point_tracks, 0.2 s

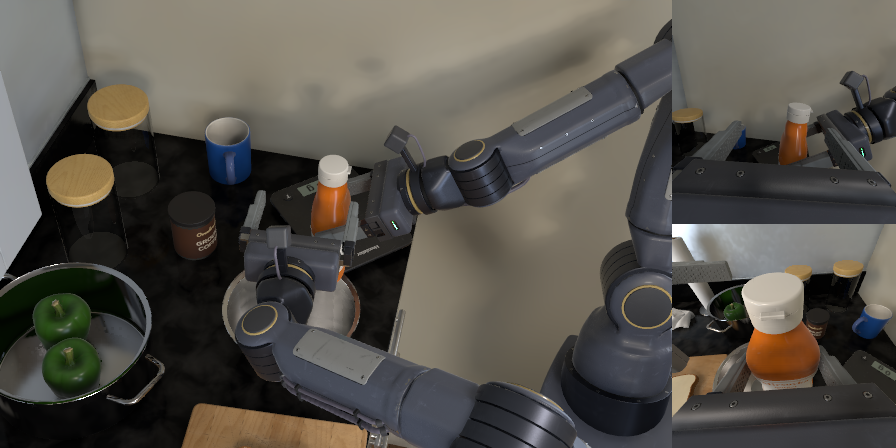R -8 -13 1282, -87 24 43, 15 -71 69, 80. L -38 -21 1180, 14 -68 72, 99 12 -8, 110. Camera 1142, 3 -69 -72
0: (407.0, 192.2, 1.231)
1: (323.9, 239.5, 1.248)
2: (334.6, 189.5, 1.316)
10: (288.5, 273.8, 1.094)
11: (355.3, 212.7, 1.175)
12: (255.8, 200.5, 1.186)

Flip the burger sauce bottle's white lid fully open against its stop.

0: (407.4, 191.6, 1.230)
1: (324.5, 237.3, 1.249)
2: (334.5, 190.1, 1.313)
10: (288.9, 271.1, 1.099)
11: (355.5, 210.4, 1.179)
12: (256.3, 198.2, 1.190)
